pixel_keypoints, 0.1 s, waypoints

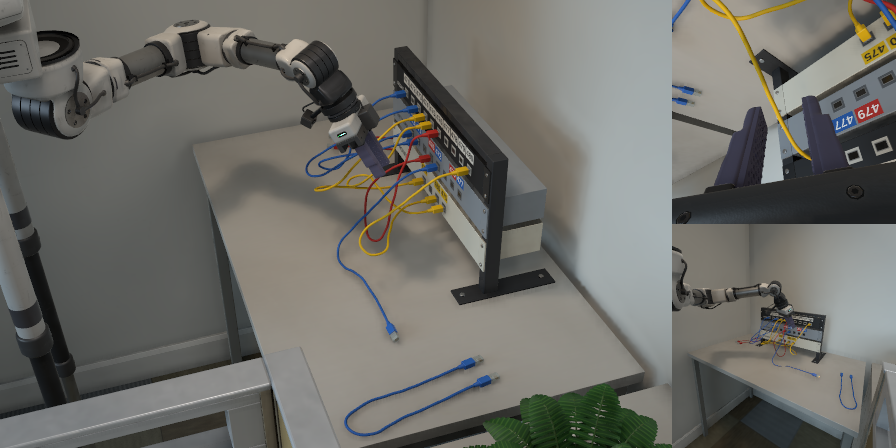R 80 -107 1632, 52 76 39, 25 -58 78, 28. Base. Camera 1111, -4 -81 -58

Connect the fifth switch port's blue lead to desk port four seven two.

R518358478536458473550439470 B500500500
